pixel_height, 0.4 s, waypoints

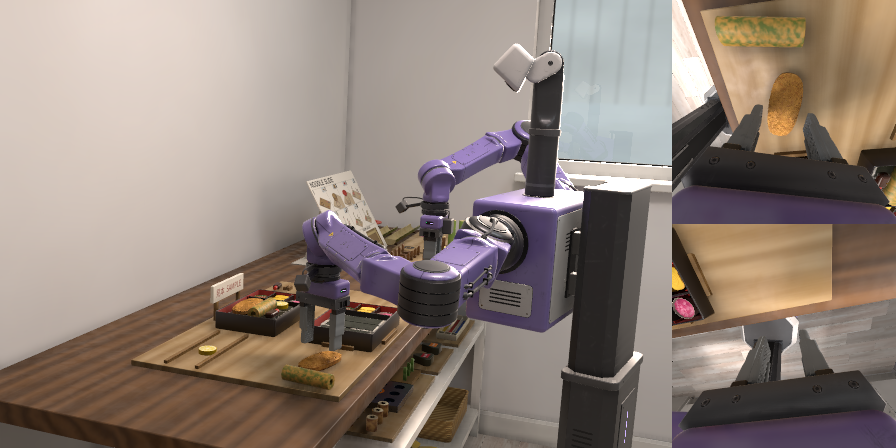R 251 408 1877, 0 100 0, 34 0 94, 42. L -10 477 1461, 0 100 0, -81 0 59, 58. Base. Camera 542, 1 17 99, 100 -4 0

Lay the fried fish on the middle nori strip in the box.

R431262134 L319357027500501500496 B500500500
